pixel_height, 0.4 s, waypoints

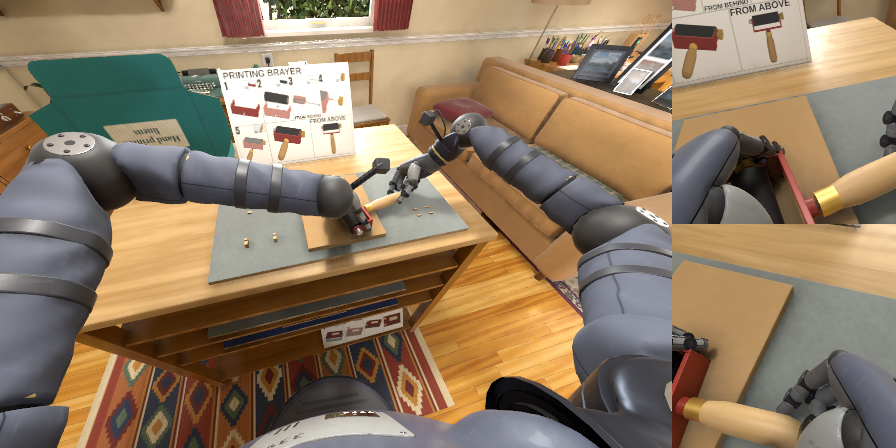R 164 411 467, -44 69 -58, -36 46 81, 15, tips 15 26 124, 15 68 125, 6 44 67, -10 39 59, -22 39 54. L 50 413 422, 43 88 19, 38 1 -93, 96, tips 17 23 118, 23 -105 124, 6 -100 127, -12 -110 120, -27 -100 104. Head -8 49. Camera 465, 0 75 67, 100 0 0

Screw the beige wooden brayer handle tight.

R395196056580496538503t500497500i500502500m500500502r500500502l500500503 L354210046498500500499t496480505i497527505m499503500r501511503l503498499
